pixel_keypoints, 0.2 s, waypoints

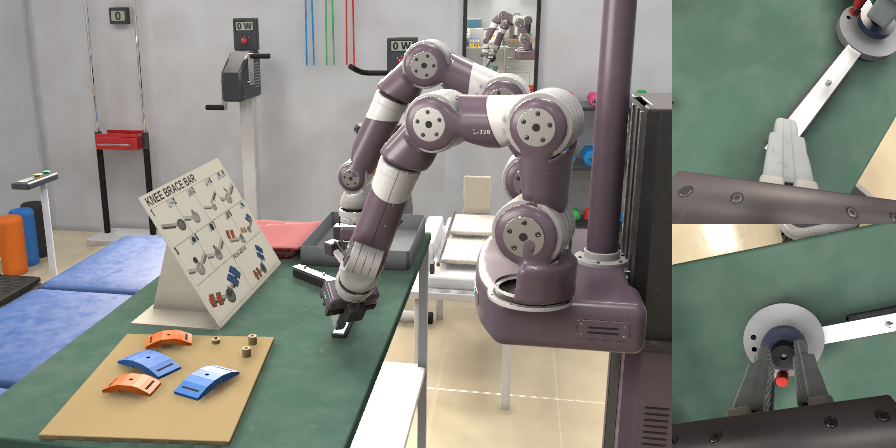R 44 113 1717, 2 96 27, -21 27 -94, 23. L 5 185 1531, -20 57 80, 94 -11 31, 0. Base. Camera 614, -2 -96 -26

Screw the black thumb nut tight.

R518498500524574496514581504 L515597501508644501498646501 B500500500
